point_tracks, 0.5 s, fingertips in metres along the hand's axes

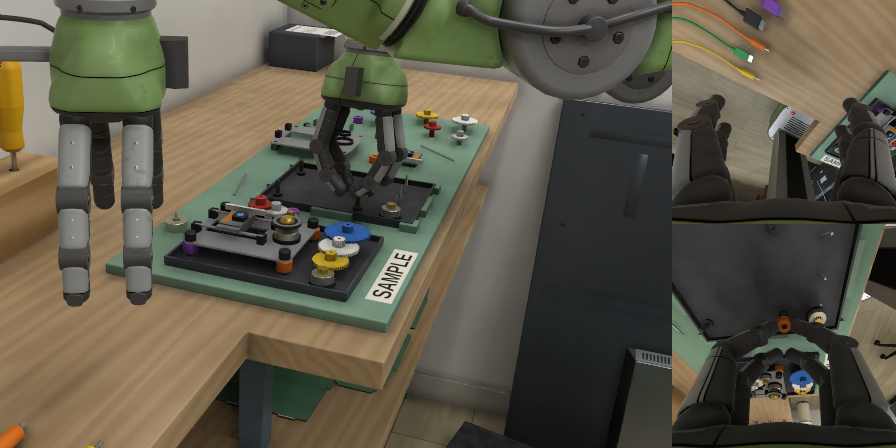R 21 -46 916, -11 97 24, 92 19 -33, 12, tips 18 -13 147, 18 15 147, -18 9 145, -18 -9 145. L -149 6 546, -6 91 40, -15 -40 90, 126, tips 18 74 147, 18 -74 147, -18 -74 147, -18 74 147. Base. Camera 374, 6 -92 -40
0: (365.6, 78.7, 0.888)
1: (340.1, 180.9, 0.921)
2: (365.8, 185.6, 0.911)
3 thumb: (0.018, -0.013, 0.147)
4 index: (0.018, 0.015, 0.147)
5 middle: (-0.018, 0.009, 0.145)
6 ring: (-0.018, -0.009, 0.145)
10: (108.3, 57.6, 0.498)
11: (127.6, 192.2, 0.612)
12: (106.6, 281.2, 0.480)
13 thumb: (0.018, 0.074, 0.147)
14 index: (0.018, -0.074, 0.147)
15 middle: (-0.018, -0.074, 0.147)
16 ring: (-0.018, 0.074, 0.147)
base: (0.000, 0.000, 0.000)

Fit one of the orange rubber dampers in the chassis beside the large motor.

0: (364.8, 82.5, 0.890)
1: (344.1, 185.2, 0.921)
2: (360.2, 188.2, 0.915)
3 thumb: (0.018, -0.010, 0.145)
4 index: (0.018, 0.010, 0.145)
6 ring: (-0.018, -0.010, 0.145)
10: (107.9, 57.9, 0.498)
11: (127.3, 192.4, 0.612)
12: (106.3, 281.4, 0.480)
